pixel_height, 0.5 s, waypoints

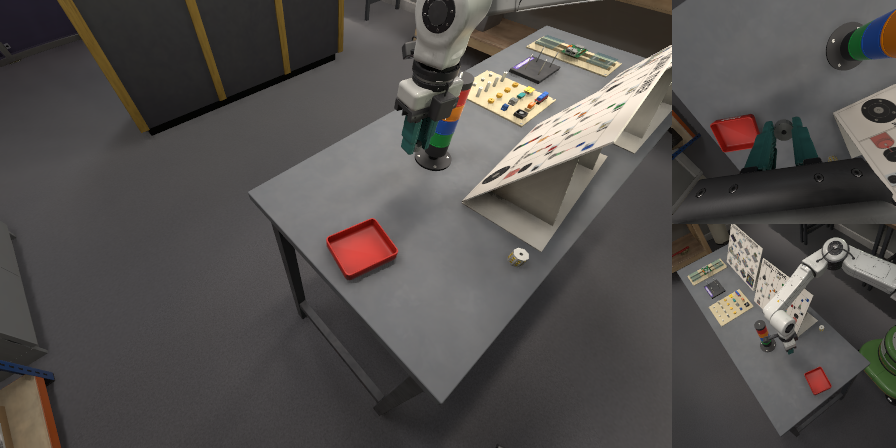R 153 371 461, 0 100 0, 89 0 45, 25. Base. Head -36 54. Camera 545, 0 81 59, 100 0 0

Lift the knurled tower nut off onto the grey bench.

R402188047500502500494 B500500500 E500500
